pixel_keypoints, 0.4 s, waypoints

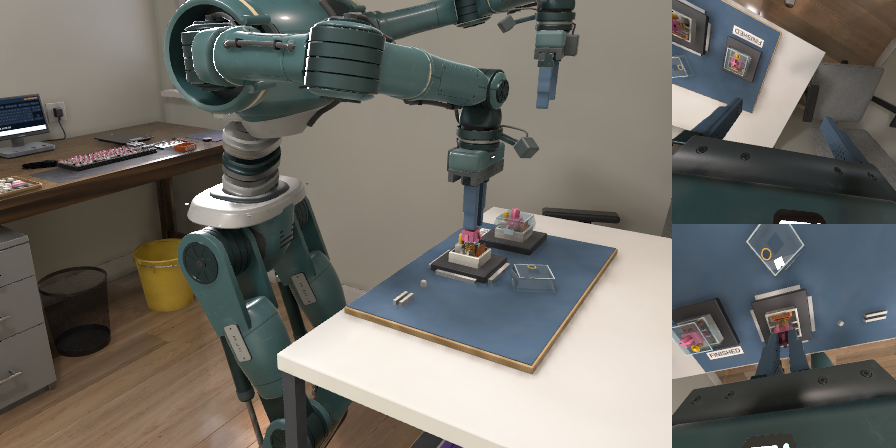R 223 -7 971, 1 94 34, -58 28 -76, 13. L 396 -238 1126, 1 94 34, 41 -31 85, 110. Base. Camera 423, -1 -94 -34

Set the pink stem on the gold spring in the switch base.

R640393503639497501632503505 B500500500
